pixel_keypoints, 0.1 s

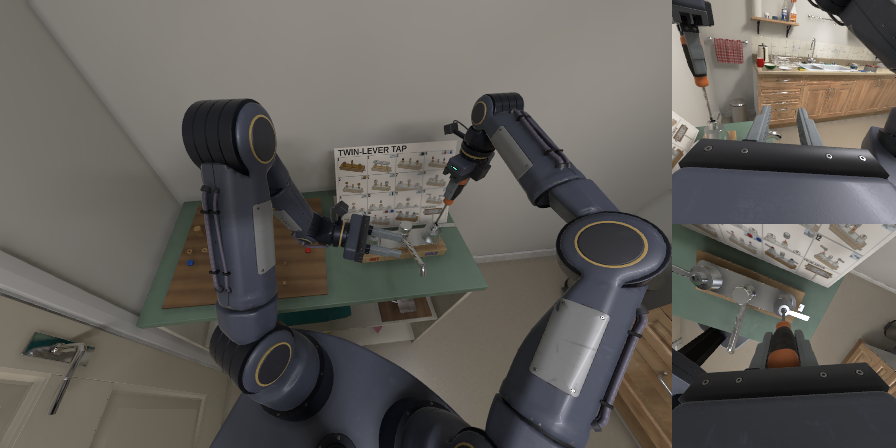R 324 -89 657, 0 62 79, 85 -42 32, 29. L 146 51 578, 98 19 -9, -21 77 -60, 36. Base. Head 25 52. Camera 1585, 0 -62 -79

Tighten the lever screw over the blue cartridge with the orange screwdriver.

R634396501614454505617447497 L511515500558544500559516500 B500500500
